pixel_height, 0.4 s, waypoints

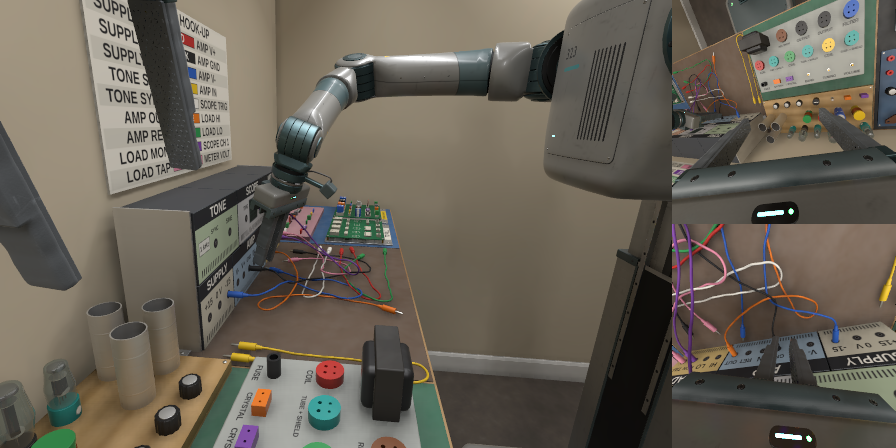R -143 282 712, -30 94 13, -43 -1 -90, 20. L -136 54 237, 0 94 33, -16 33 -93, 128. Base. Camera 367, 1 28 96, 100 -3 0

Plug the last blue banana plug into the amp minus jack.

R276243084499535498500 L130195314 B500500500
